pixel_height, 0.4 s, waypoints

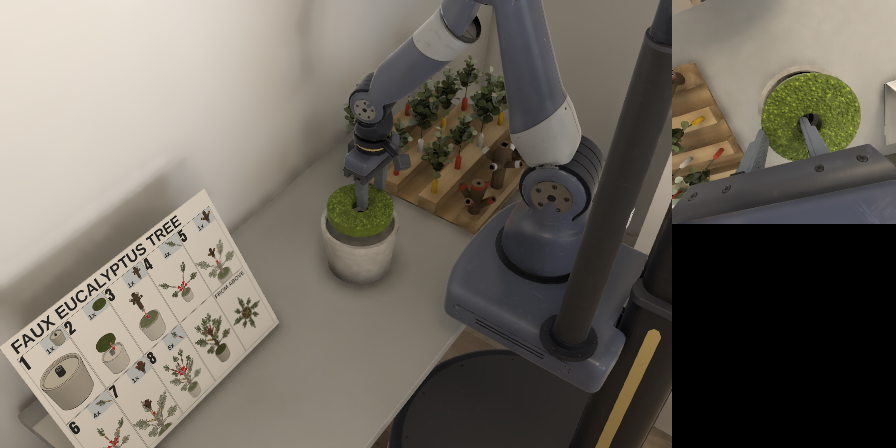R 61 1009 1091, 0 100 1, -61 1 -79, 45. Base. Camera 1173, 0 71 71, 100 1 0

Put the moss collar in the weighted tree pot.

R370196158500500500496 B500500500
